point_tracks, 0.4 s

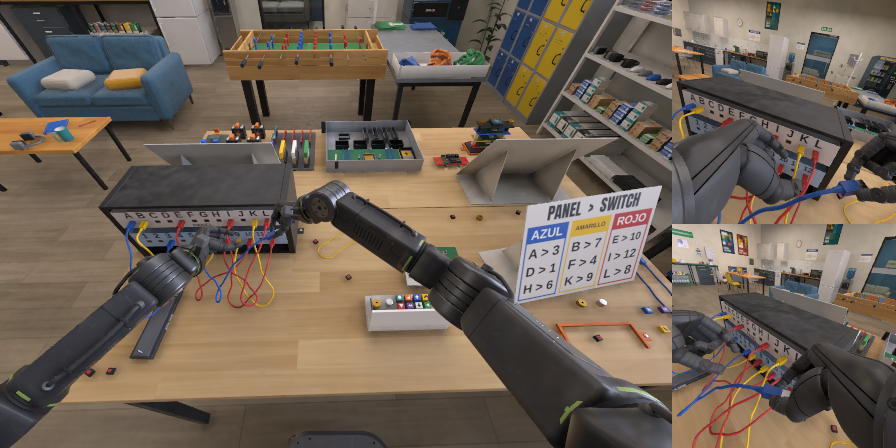R -153 18 659, -50 74 45, -46 -67 59, 3, tips 13 27 104, 13 48 105, 5 38 53, -8 36 47, -18 35 43. L -244 36 633, 60 4 80, 64 57 -51, 18, tips 12 -18 104, 13 -61 105, 6 -37 62, -8 -33 56, -18 -33 50. Base. Head 0 48. Camera 742, 0 -67 -75
0: (294.2, 192.0, 0.606)
1: (274.9, 233.6, 0.653)
2: (271.8, 227.1, 0.666)
3: (0.013, 0.027, 0.104)
4: (0.013, 0.048, 0.105)
5: (0.005, 0.038, 0.053)
6: (-0.008, 0.036, 0.047)
7: (-0.018, 0.035, 0.043)
10: (178.8, 238.1, 0.537)
11: (236.2, 242.7, 0.623)
12: (229.2, 233.2, 0.643)
13: (0.012, -0.018, 0.104)
14: (0.013, -0.061, 0.105)
15: (0.006, -0.037, 0.062)
16: (-0.008, -0.033, 0.056)
17: (-0.018, -0.033, 0.050)
base: (0.000, 0.000, 0.000)
head: (-0.001, 0.839)

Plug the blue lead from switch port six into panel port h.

0: (294.2, 192.1, 0.606)
1: (274.6, 233.1, 0.653)
2: (272.0, 227.7, 0.665)
3: (0.014, 0.042, 0.099)
4: (0.016, 0.033, 0.099)
6: (-0.009, 0.036, 0.047)
10: (189.6, 226.2, 0.525)
11: (247.9, 238.0, 0.601)
12: (242.7, 227.1, 0.624)
13: (0.013, -0.018, 0.104)
15: (0.005, -0.037, 0.063)
